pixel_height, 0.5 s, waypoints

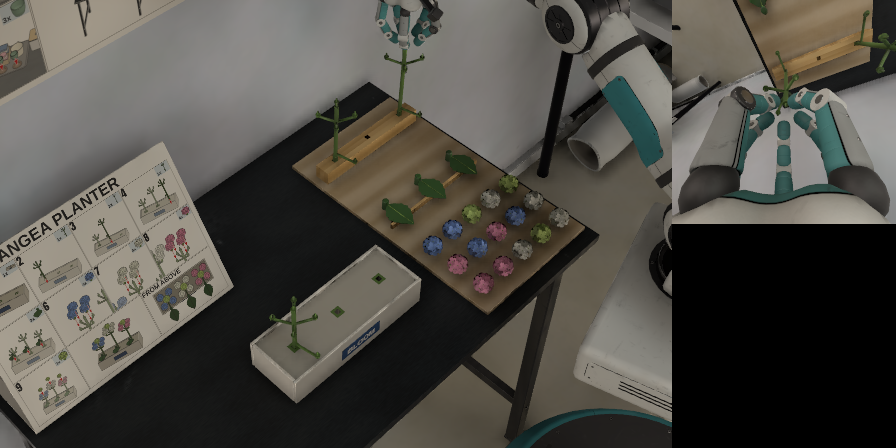R 130 1300 1575, 0 100 0, -86 0 51, 26, tips 0 -21 146, 20 -6 147, 13 17 147, -13 17 147, -20 -6 146. Base. Camera 1545, 0 76 65, 100 0 0

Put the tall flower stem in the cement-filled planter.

R405042225500499500501t500500500i500500500m500500500r500501499l500500500 B500500500
